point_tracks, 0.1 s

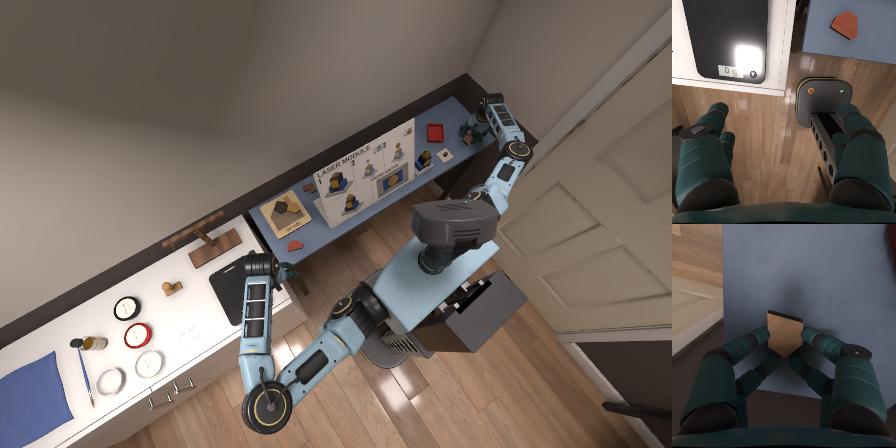R 602 -393 1424, 5 31 95, -74 -62 24, 31, tips 19 -22 131, 19 25 132, -19 13 129, -19 -14 129. L -185 185 994, 0 36 93, 78 -59 23, 112, tips 19 66 131, 19 -66 131, -19 -66 131, -19 66 131. Base. Camera 1206, 0 -36 -93
0: (480.2, 118.1, 1.310)
1: (474.7, 138.1, 1.417)
2: (465.0, 131.7, 1.430)
3: (0.019, -0.022, 0.131)
4: (0.019, 0.025, 0.132)
5: (-0.019, 0.013, 0.129)
6: (-0.019, -0.014, 0.129)
10: (267.9, 274.1, 0.882)
11: (292.6, 269.1, 1.009)
12: (258.1, 295.9, 0.979)
13: (0.019, 0.066, 0.131)
14: (0.019, -0.066, 0.131)
15: (-0.019, -0.066, 0.131)
16: (-0.019, 0.066, 0.131)
base: (0.000, 0.000, 0.000)

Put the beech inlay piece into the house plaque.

0: (481.2, 116.4, 1.301)
1: (474.3, 135.8, 1.410)
2: (467.2, 131.2, 1.419)
3: (0.019, -0.015, 0.130)
4: (0.019, 0.014, 0.129)
5: (-0.019, 0.012, 0.129)
6: (-0.019, -0.013, 0.129)
10: (267.8, 274.1, 0.882)
11: (292.6, 269.2, 1.009)
12: (258.1, 295.9, 0.979)
